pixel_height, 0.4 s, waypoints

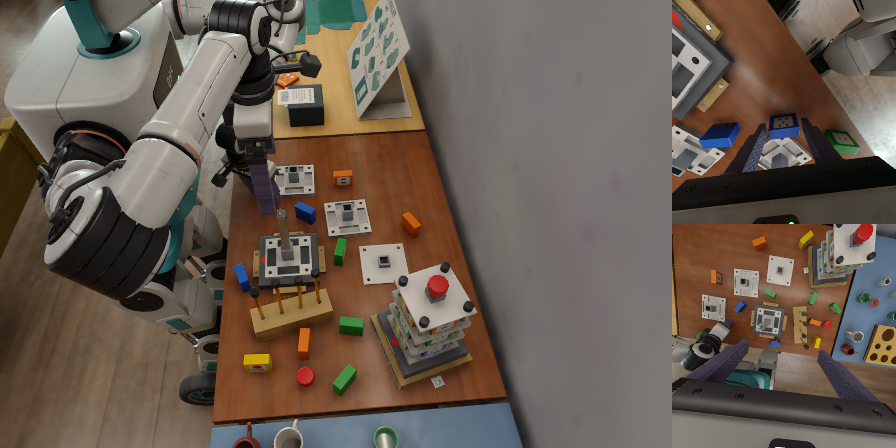R -120 536 516, 0 100 0, 9 0 -100, 128. L -198 891 788, 12 97 22, -88 0 48, 64. Base. Camera 931, -1 79 61, 100 1 0

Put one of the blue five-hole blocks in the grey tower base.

L265194038500500500481 B500500500
